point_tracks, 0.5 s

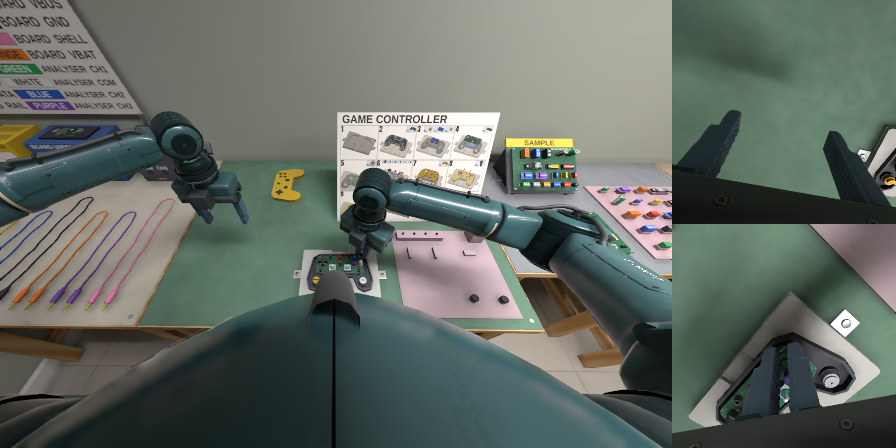R 67 69 564, 1 62 78, 79 48 -39, 9. L -259 -14 530, 0 62 78, 100 0 0, 75. Base. Head 0 52. Camera 535, 0 -62 -78
0: (366.4, 220.1, 0.471)
1: (356.7, 247.3, 0.570)
2: (366.3, 253.3, 0.559)
10: (201.9, 177.3, 0.436)
11: (245.7, 216.9, 0.530)
12: (205.5, 216.8, 0.530)
base: (0.000, 0.000, 0.000)
head: (-0.006, 0.900)

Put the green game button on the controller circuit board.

0: (366.4, 222.2, 0.477)
1: (357.0, 248.9, 0.577)
2: (366.1, 254.6, 0.566)
10: (201.8, 177.3, 0.436)
11: (245.6, 217.0, 0.530)
12: (205.5, 216.9, 0.530)
